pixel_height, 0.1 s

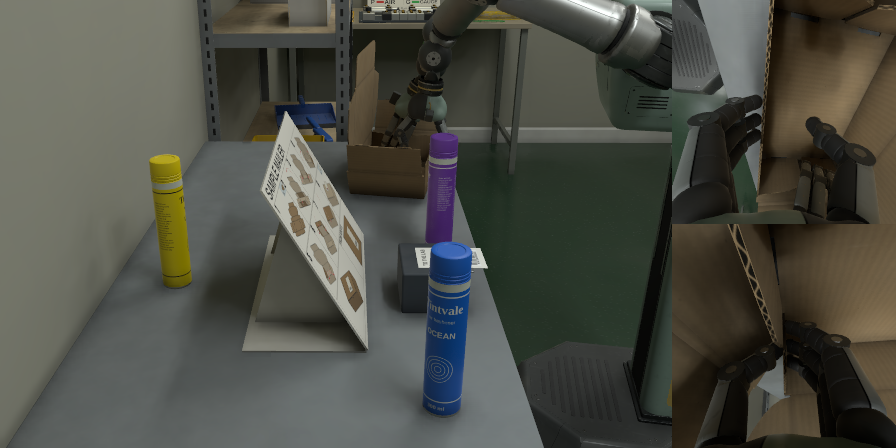R 147 579 1825, -38 92 9, -23 0 -97, 0, tips 0 -7 143, 23 9 147, 0 7 146, -23 5 146. L 202 549 1669, -10 100 2, -98 -10 15, 51, tips 0 35 145, 23 -33 146, 0 -34 146, -23 -34 147. Base. Camera 624, 0 40 91, 100 1 0

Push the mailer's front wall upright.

R392145040502500505501t500525485i500482491m500483492r500485493 L419151074500500500499t500500500i500500500m500501500r500503500 B500500500
